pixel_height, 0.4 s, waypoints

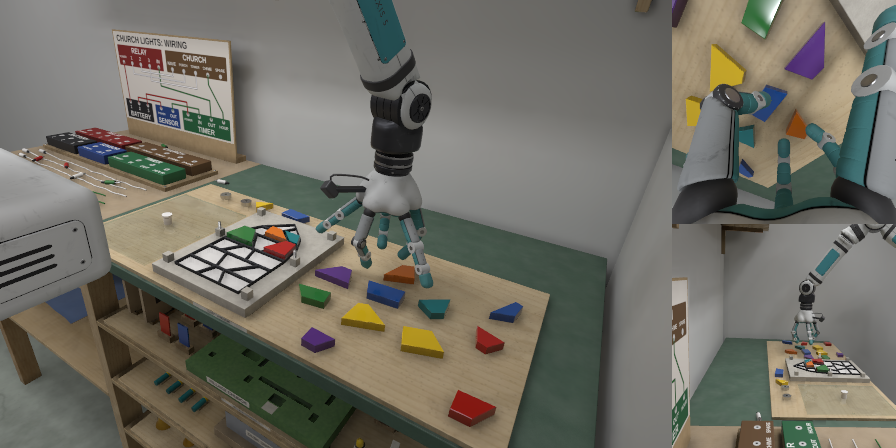R 97 354 620, -1 100 1, 69 0 72, 59, tips 0 -38 147, 113 -37 129, 22 30 146, -22 30 146, -113 -37 129. Base. Camera 438, 2 44 90, 100 -5 0

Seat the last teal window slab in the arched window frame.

R434281066499532500499t500500500i500500500m500499500r500500500l500500500 B500500500
